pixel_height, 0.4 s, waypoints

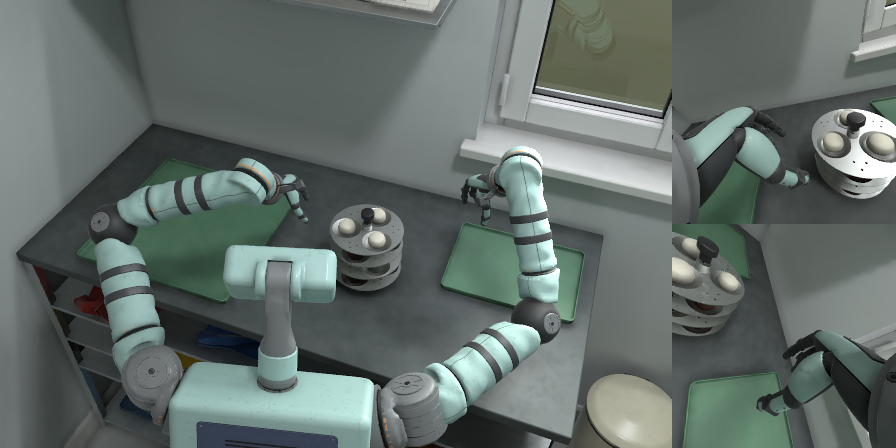R 296 958 1068, -1 100 0, -39 0 92, 42, tips 12 2 104, 13 76 105, 5 36 62. L -68 927 1046, 48 88 1, 2 0 -100, 38, tips 12 -4 105, 12 -74 105, 6 -36 62. Base. Camera 1155, 0 68 73, 100 0 0

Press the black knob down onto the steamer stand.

R473209197500500500499t500500500i500500500m500500500 L297207228499500501501t500500500i500500500m500500500 B500500500
